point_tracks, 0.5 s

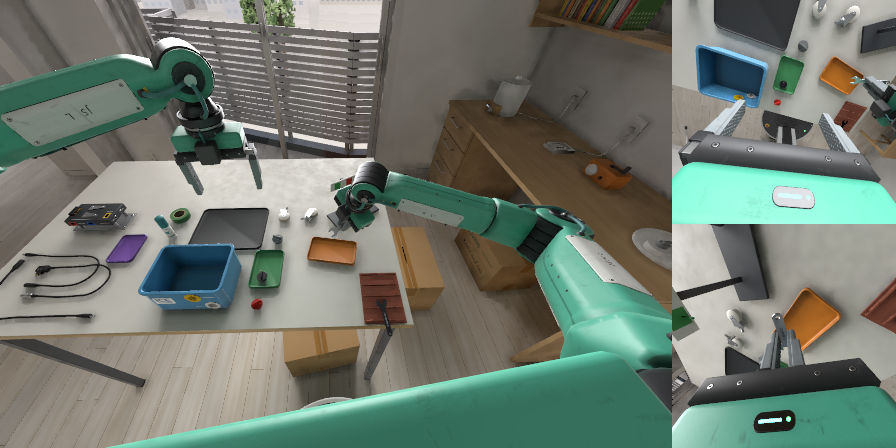R 22 1 714, -25 44 86, 52 82 -26, 11. L -223 -81 509, 0 68 73, 99 -11 11, 110. Camera 638, 0 -68 -73
0: (355.9, 202.6, 0.610)
1: (339.8, 219.2, 0.718)
2: (345.4, 227.8, 0.709)
10: (205.8, 128.4, 0.421)
11: (259.9, 181.0, 0.516)
12: (195.3, 187.1, 0.502)

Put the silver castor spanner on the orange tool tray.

0: (348.7, 208.6, 0.630)
1: (333.1, 229.9, 0.728)
2: (334.7, 235.6, 0.718)
10: (205.9, 128.5, 0.421)
11: (260.0, 181.0, 0.516)
12: (195.4, 187.1, 0.502)
